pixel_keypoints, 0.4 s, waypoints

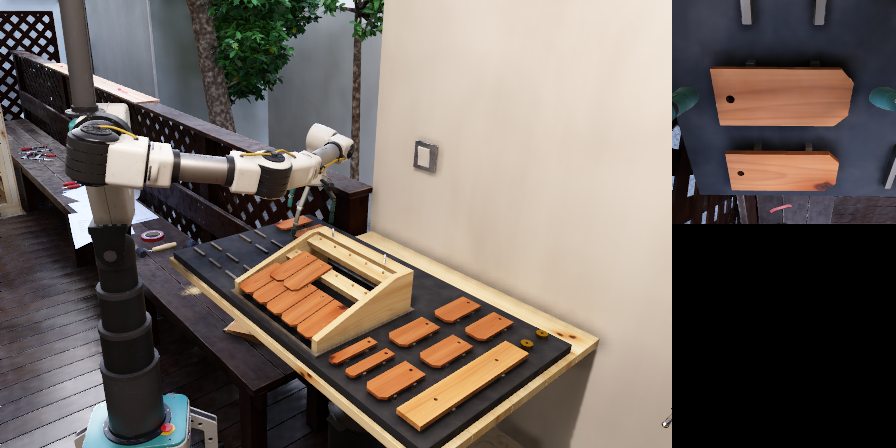R -100 -18 1797, -19 80 56, -97 -7 -24, 160, tips 0 -86 199, 75 44 200, -75 43 199. Base. Camera 764, 3 -92 -39

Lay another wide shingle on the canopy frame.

R474453509492501508442496509t500500500i500500500m500500500 B500500500
